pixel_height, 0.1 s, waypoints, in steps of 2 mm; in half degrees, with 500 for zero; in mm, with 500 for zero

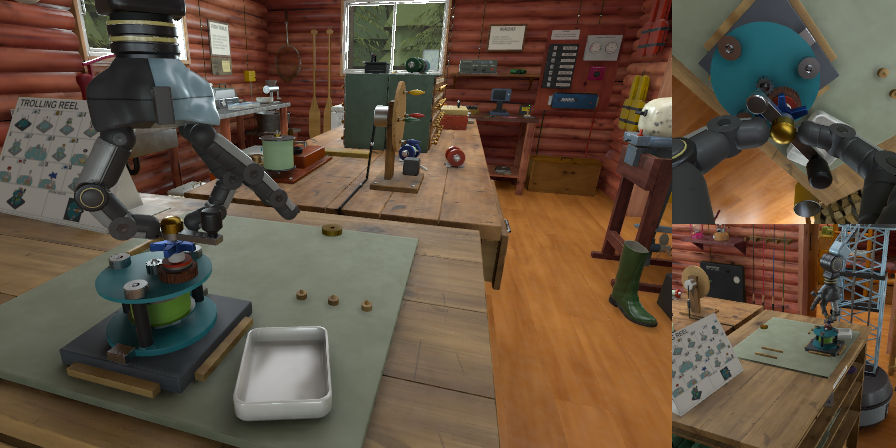R -176 165 410, 1 100 0, 86 -1 50, 24, tips 0 -25 158, 30 125 157, 0 22 161, -30 125 157. Camera 1223, 0 35 93, 100 -1 0

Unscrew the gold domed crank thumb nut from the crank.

R172229529500499500478t500517490i500491507m500472483r500491507
